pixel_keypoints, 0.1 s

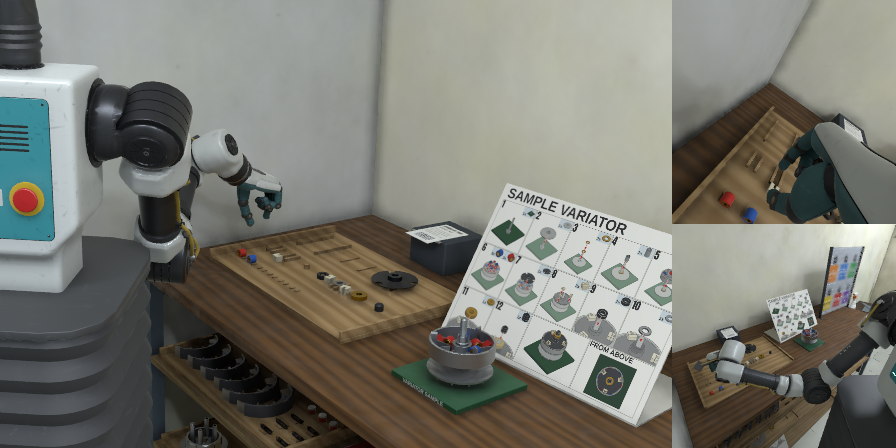R -163 -16 2047, 0 86 51, 74 -34 57, 14, tips 15 26 125, 15 67 126, 6 44 74, -10 40 66, -22 39 59. Base. Camera 761, 4 -95 -32

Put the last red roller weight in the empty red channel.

R405420508403496511415490508t500500500i500500500m500500500r500500499l500500500 B500500500
